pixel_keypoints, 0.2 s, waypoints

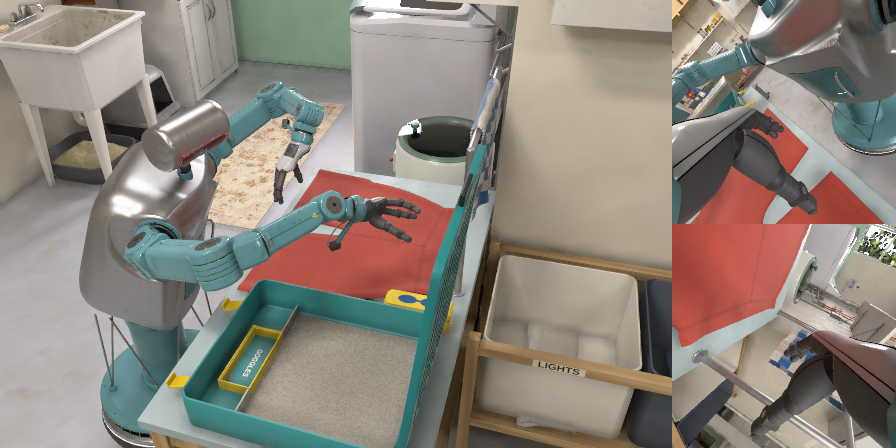R 176 4 1535, 91 41 -1, 23 -50 84, 96, tips 15 -12 123, 21 106 124, 4 106 125. L -134 -101 1859, 3 82 57, 50 -51 70, 96, tips 15 12 123, 21 -106 124, 4 -106 125. Base. Camera 1893, -4 -82 -57

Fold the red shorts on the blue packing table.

R531458519548536538569498526t500500500i500500500m500500500 L448391500463432500441461500t500500500m500500500 B500500500
